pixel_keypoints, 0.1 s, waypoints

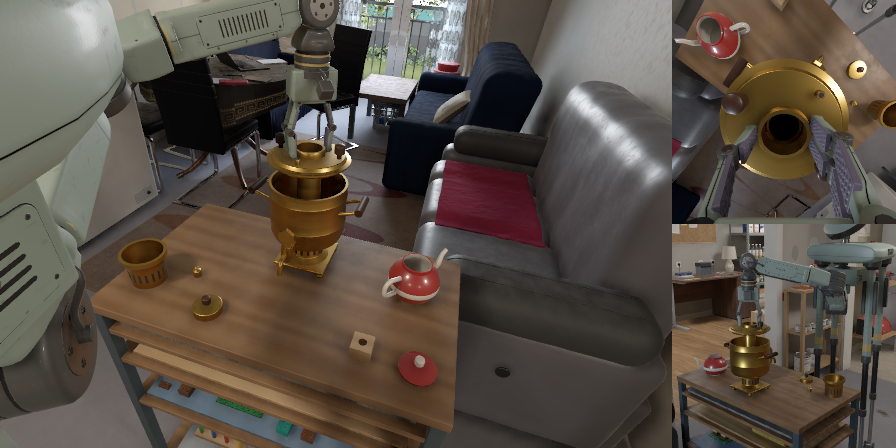R -53 -160 739, -7 83 56, -93 16 -34, 65. Base. Camera 583, 6 -83 -56

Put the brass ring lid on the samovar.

R475290501489379498456383504 B500500500
